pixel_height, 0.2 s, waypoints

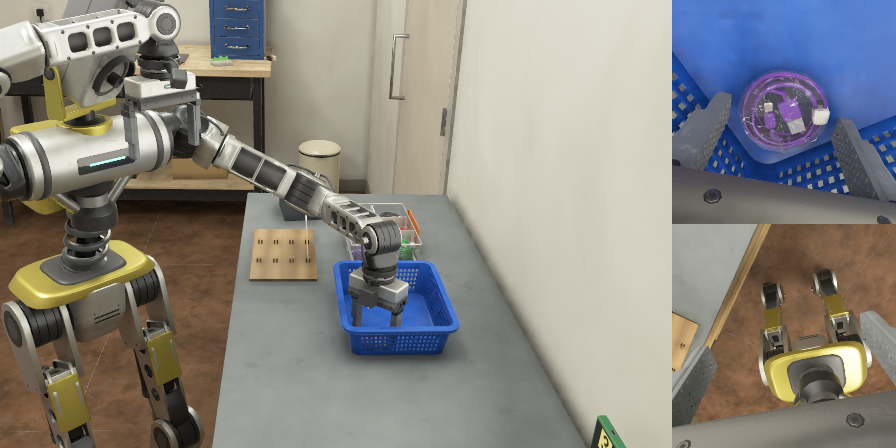R -283 385 1168, 0 100 0, -69 0 -72, 110. L 106 775 1205, 0 100 0, 81 0 -59, 77. Base. Camera 805, 1 41 91, 100 -4 0

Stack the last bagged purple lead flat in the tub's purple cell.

R164144419 L373335015500500500500 B500500500
